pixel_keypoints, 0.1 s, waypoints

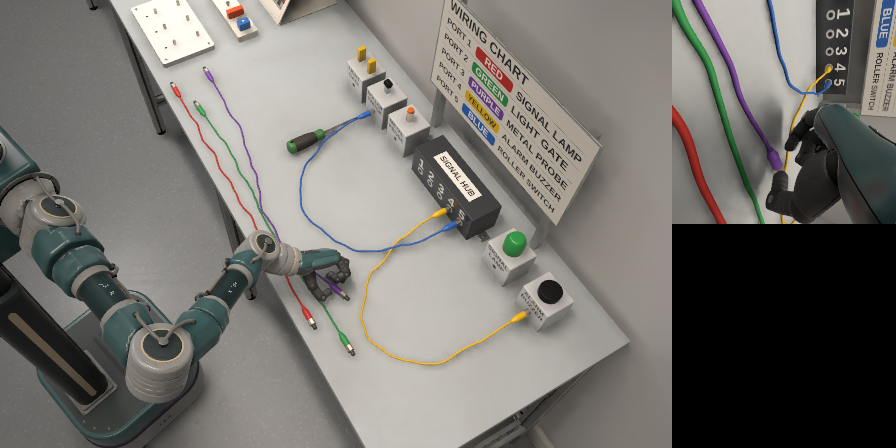R 5 141 1416, 50 77 39, 68 -63 38, 14, tips 17 27 106, 17 67 108, 7 43 74, -10 40 66, -21 39 59. Base. Camera 1300, 0 -52 -86

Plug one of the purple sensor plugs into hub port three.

R473539512497608513506596511t501500500i500500500m500500500r500500499l501499498 B500500500
